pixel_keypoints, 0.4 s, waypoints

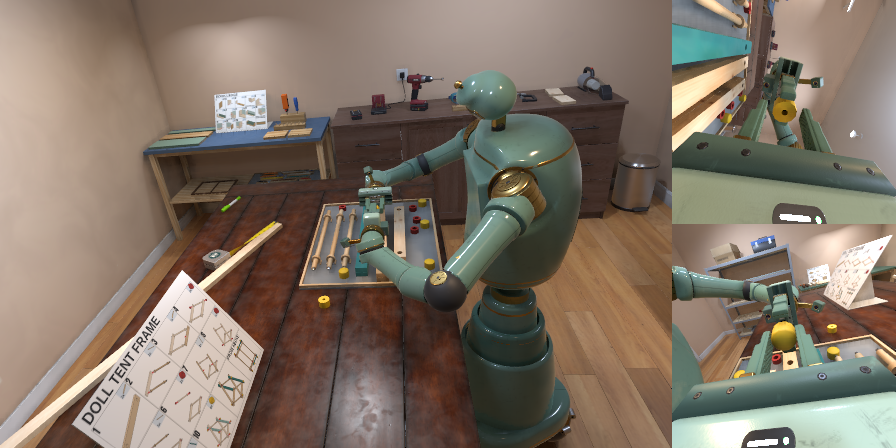R 124 -45 1421, -10 49 -86, -99 6 15, 32. L 120 -32 1399, 10 -50 86, -13 -87 -48, 46. Base. Camera 825, -12 -87 -48

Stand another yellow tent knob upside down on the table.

R538453500541477501534478498 L536508510536466510538493509 B500500500
